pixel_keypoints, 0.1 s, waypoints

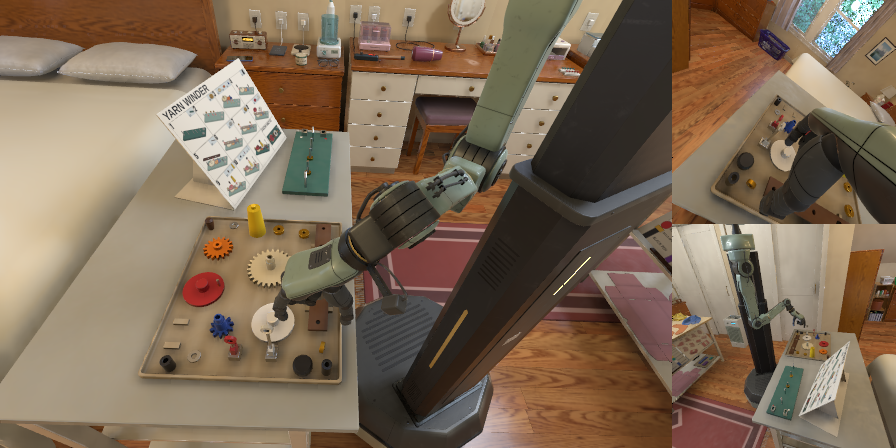R -39 160 559, -1 71 70, -100 -5 4, 62, tips 20 1 149, 20 111 150, 8 52 90, -13 48 80. Base. Camera 630, 5 -71 -70

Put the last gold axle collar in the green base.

R475574496500635497463635495t500513495i500488496m500500501r500500500 B500500500
